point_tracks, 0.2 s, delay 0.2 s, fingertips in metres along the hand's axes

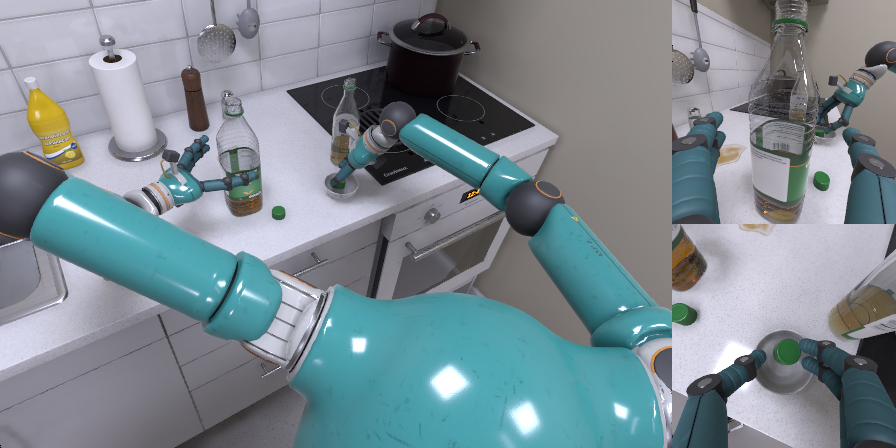R 13 -120 1058, -46 34 82, 52 -65 56, 37, tips 0 -28 146, 12 24 146, -12 27 147. L -227 -131 920, 64 -51 57, 77 50 -40, 126, tips 0 75 145, 12 -74 147, -12 -74 147. Camera 736, 7 -69 -72
0: (366.5, 148.1, 0.959)
1: (334.1, 179.6, 1.042)
2: (346.4, 165.5, 1.074)
3 thumb: (0.000, -0.028, 0.146)
4 index: (0.012, 0.024, 0.146)
5 middle: (-0.012, 0.027, 0.147)
10: (176.1, 186.5, 0.851)
11: (249.5, 175.6, 0.891)
12: (202.2, 144.2, 0.950)
13 thumb: (0.000, 0.075, 0.145)
14 index: (0.012, -0.074, 0.147)
15 middle: (-0.012, -0.074, 0.147)

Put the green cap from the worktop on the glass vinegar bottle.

0: (369.3, 140.2, 0.930)
1: (333.8, 175.0, 1.008)
2: (349.4, 158.0, 1.048)
3 thumb: (0.000, -0.034, 0.146)
4 index: (0.012, 0.032, 0.146)
5 middle: (-0.012, 0.033, 0.147)
10: (163.1, 170.7, 0.812)
11: (240.8, 163.2, 0.855)
12: (192.5, 129.9, 0.913)
14 index: (0.012, -0.075, 0.147)
